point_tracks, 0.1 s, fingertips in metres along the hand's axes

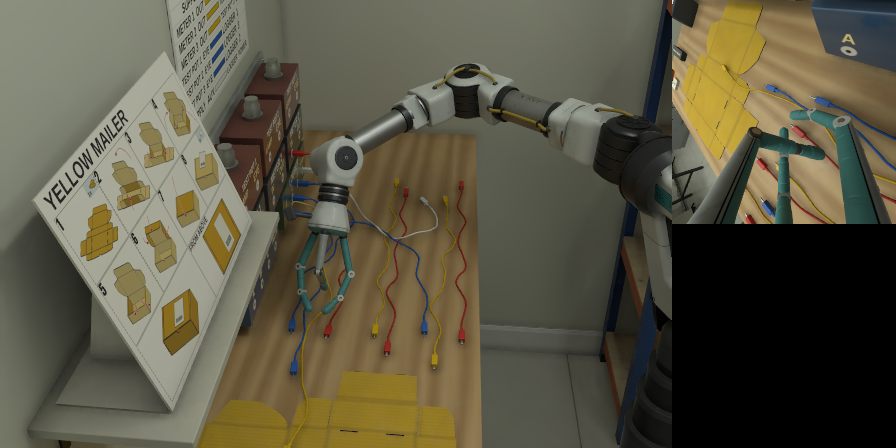R -38 160 1561, -15 99 -7, 17 9 98, 46, tips 0 53 155, 15 8 200, -15 9 199. Base. Camera 1038, -3 -85 -53
0: (324.9, 244.5, 1.569)
1: (312.0, 306.1, 1.529)
2: (318.7, 305.9, 1.593)
3 thumb: (0.000, 0.053, 0.155)
4 index: (0.015, 0.008, 0.200)
5 middle: (-0.015, 0.009, 0.199)
base: (0.000, 0.000, 0.000)

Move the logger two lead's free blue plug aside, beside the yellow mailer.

0: (310.3, 246.3, 1.576)
1: (303.0, 308.2, 1.533)
2: (306.7, 307.9, 1.599)
4 index: (0.015, 0.009, 0.200)
